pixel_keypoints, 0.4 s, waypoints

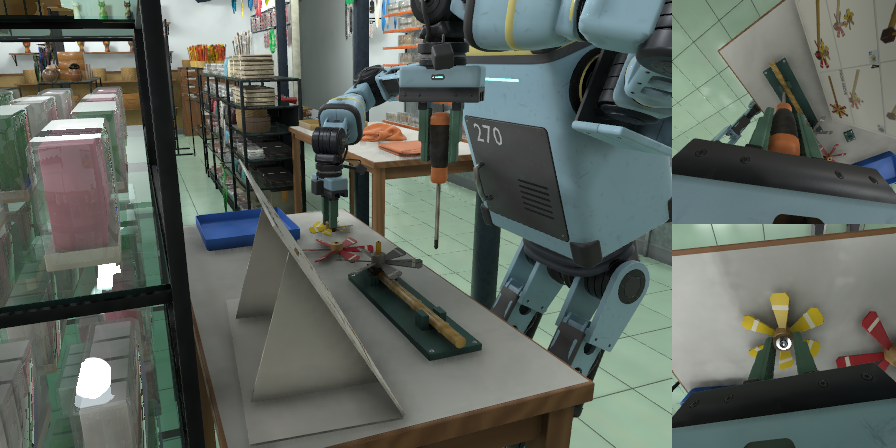R -15 -6 1440, 1 96 27, 47 24 -85, 25. L 149 -102 804, 1 96 27, -91 -10 39, 29. Base. Camera 432, -2 -96 -29

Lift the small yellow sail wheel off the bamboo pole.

R493428501488492506499500496 L605264500595392493608393507 B500500500
